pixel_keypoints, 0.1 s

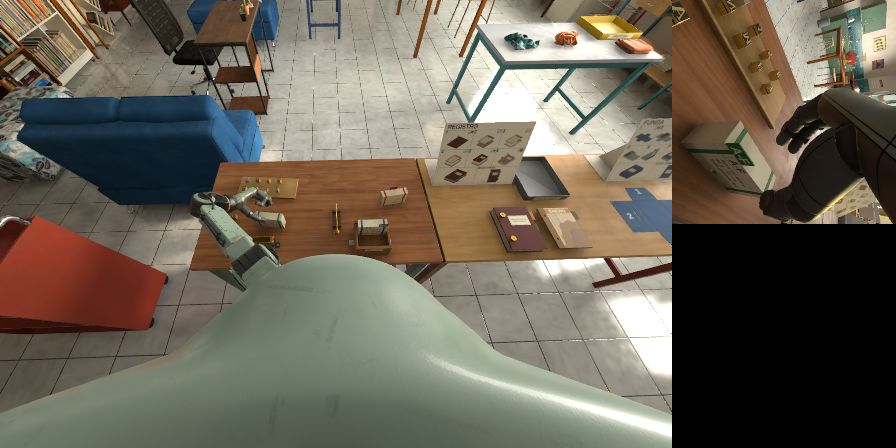R -306 -57 963, 58 46 67, 12 -87 49, 60, tips 19 16 148, 30 95 150, 8 96 150, -13 48 79. Base. Camera 931, 0 -49 -87

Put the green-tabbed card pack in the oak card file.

R405459514427492516431471509t500504500i501496500m500496500r500500500 B500500500
